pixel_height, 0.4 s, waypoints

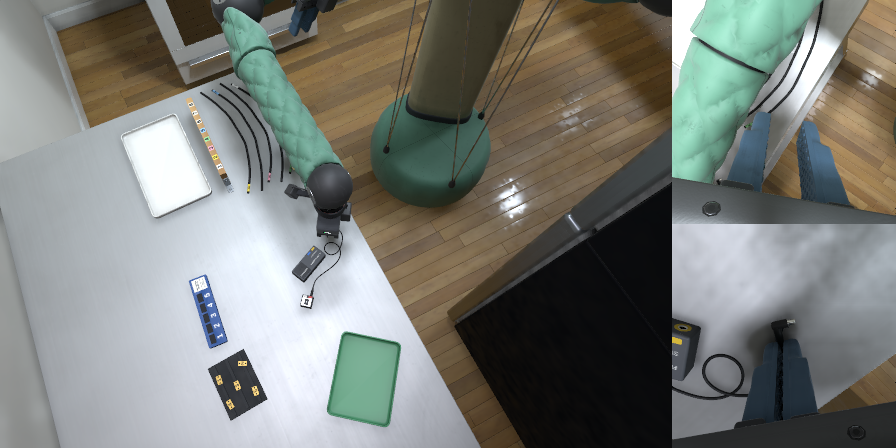R -11 989 386, 0 100 -1, 10 1 99, 2. L -72 712 717, -38 92 -8, 67 34 66, 22. Camera 1002, 0 93 37, 100 0 0

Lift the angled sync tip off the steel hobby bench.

R330226012500500500498 L299026290500500500500
